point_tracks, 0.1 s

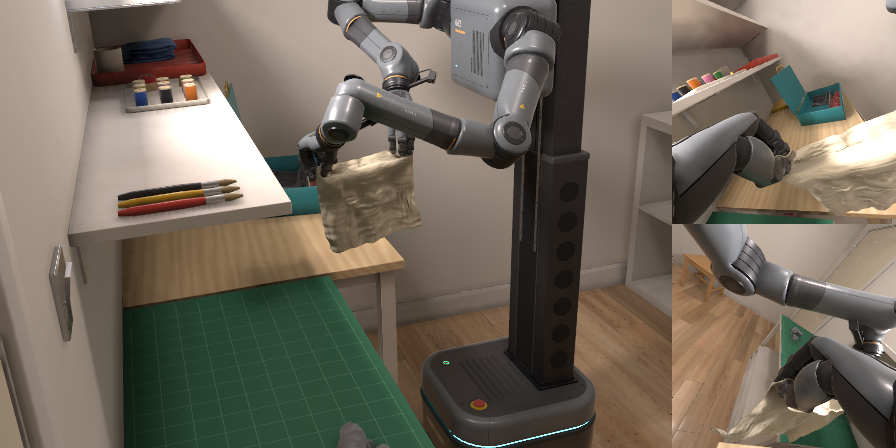R 163 -175 1748, 5 96 26, -4 26 -96, 0, tips 14 46 120, 24 54 124, 6 57 124, -13 51 121. L -26 -118 1691, 7 75 66, 64 47 -61, 0, tips 16 -46 121, 24 -56 124, 6 -56 124, -13 -51 121. Base. Camera 1581, -6 -92 -38
0: (403.8, 95.3, 1.717)
1: (405.0, 146.7, 1.758)
2: (405.4, 148.2, 1.739)
3: (0.014, 0.046, 0.120)
4: (0.024, 0.054, 0.124)
5: (0.006, 0.057, 0.124)
6: (-0.013, 0.051, 0.121)
10: (318.7, 125.7, 1.612)
11: (326.0, 172.5, 1.685)
12: (320.4, 168.6, 1.697)
13: (0.016, -0.046, 0.121)
14: (0.024, -0.056, 0.124)
15: (0.006, -0.056, 0.124)
16: (-0.013, -0.051, 0.121)
base: (0.000, 0.000, 0.000)

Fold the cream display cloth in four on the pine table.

0: (405.2, 97.2, 1.714)
1: (406.3, 148.7, 1.755)
2: (406.7, 150.2, 1.736)
3: (0.019, 0.063, 0.113)
4: (0.023, 0.042, 0.119)
5: (0.006, 0.050, 0.121)
10: (321.5, 121.4, 1.619)
11: (324.6, 169.9, 1.687)
12: (319.1, 165.9, 1.699)
13: (0.020, -0.063, 0.113)
14: (0.023, -0.042, 0.118)
15: (0.006, -0.050, 0.121)
